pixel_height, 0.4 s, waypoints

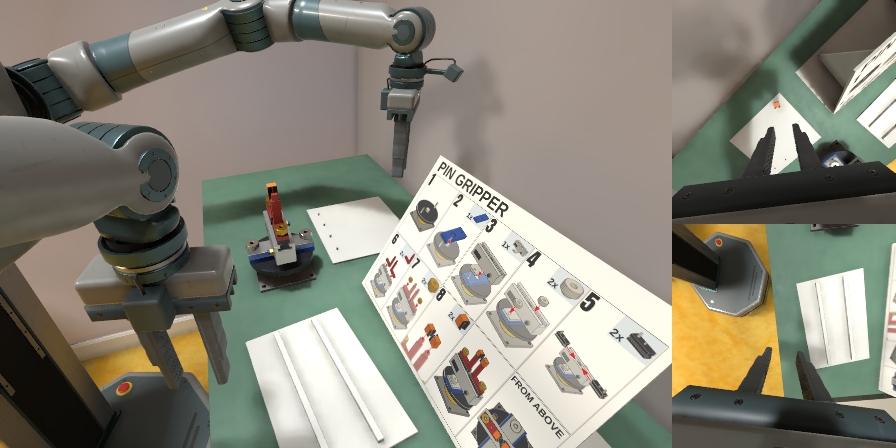R -174 371 258, 0 100 0, 100 0 8, 44. L 125 322 707, -2 100 -1, -29 -1 -96, 32. Base. Camera 519, -2 55 84, 100 3 0

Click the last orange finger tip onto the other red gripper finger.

R197371148500500500500 L407217061501482498500 B500500500
